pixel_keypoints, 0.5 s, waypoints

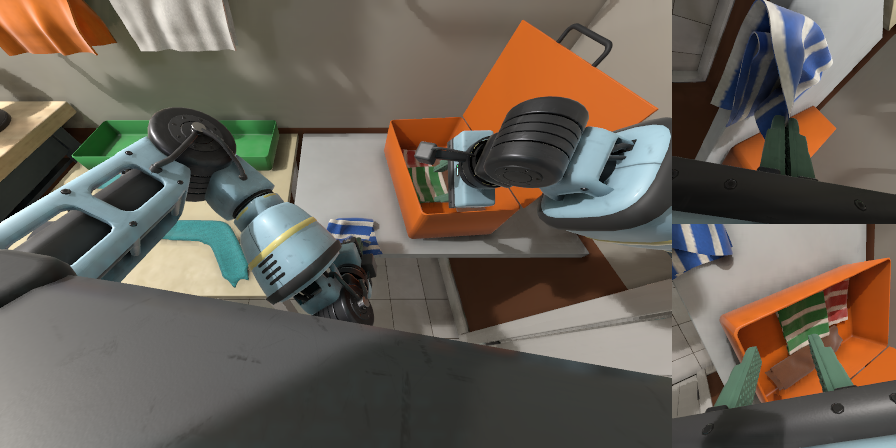R 211 -81 448, 1 1 100, -2 -100 1, 50. L 49 47 515, 19 -42 89, -34 -88 -34, 2. Base. Head 9 57. Camera 1301, 0 -54 -84

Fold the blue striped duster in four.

R623442518591485512589434515 L506562464512518485515525476 B500500500 E500500
